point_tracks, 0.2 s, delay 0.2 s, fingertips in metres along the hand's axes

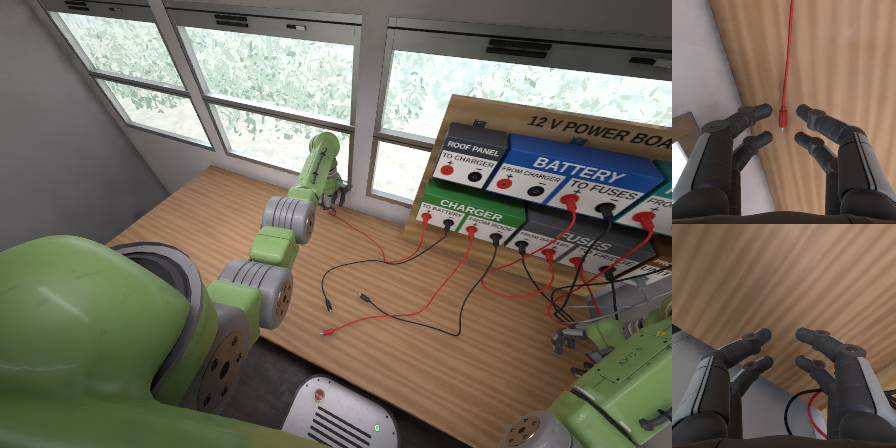R 534 299 515, 0 64 76, -29 -73 62, 26, tips 19 -21 147, 18 21 147, -18 21 147, -18 -21 146. L -10 -72 892, 10 65 75, -59 65 -48, 26, tips 18 21 147, 18 -21 146, -18 -21 147, -18 21 147. Base. Camera 701, 0 -65 -76
0: (625.7, 343.4, 0.423)
1: (583.9, 368.2, 0.501)
2: (564.7, 345.7, 0.529)
3 thumb: (0.019, -0.021, 0.147)
4 index: (0.018, 0.021, 0.147)
5 middle: (-0.018, 0.021, 0.147)
6 ring: (-0.018, -0.021, 0.146)
10: (328.6, 180.0, 0.801)
11: (328.9, 208.2, 0.881)
12: (335.9, 200.9, 0.903)
13 thumb: (0.018, 0.021, 0.147)
14 index: (0.018, -0.021, 0.146)
15 middle: (-0.018, -0.021, 0.147)
16 ring: (-0.018, 0.021, 0.147)
base: (0.000, 0.000, 0.000)

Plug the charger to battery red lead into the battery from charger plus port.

0: (625.8, 343.5, 0.424)
1: (583.9, 368.2, 0.501)
2: (564.7, 345.7, 0.530)
10: (329.5, 182.9, 0.811)
11: (329.6, 210.6, 0.890)
12: (336.7, 203.2, 0.912)
13 thumb: (0.019, 0.021, 0.147)
14 index: (0.018, -0.021, 0.147)
15 middle: (-0.018, -0.022, 0.147)
